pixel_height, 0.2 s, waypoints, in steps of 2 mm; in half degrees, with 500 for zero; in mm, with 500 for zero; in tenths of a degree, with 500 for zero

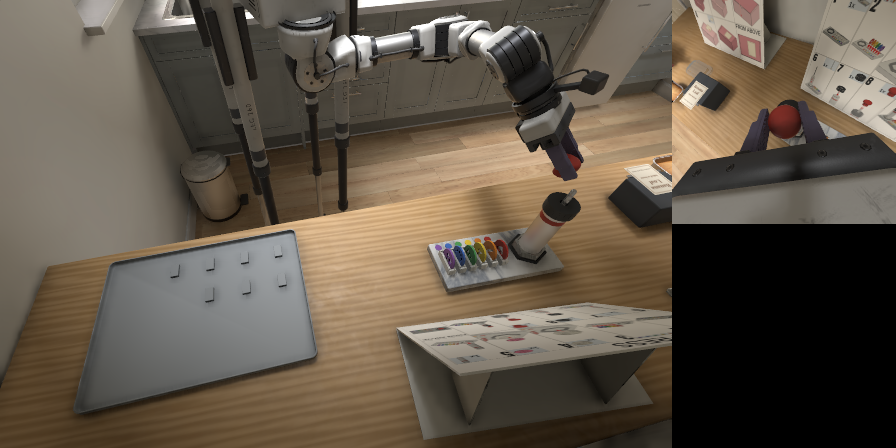R 417 387 437, 60 67 -44, -59 0 -80, 39. Base. Camera 1533, -1 78 62, 100 1 0

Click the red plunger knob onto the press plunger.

R584173569500500500462
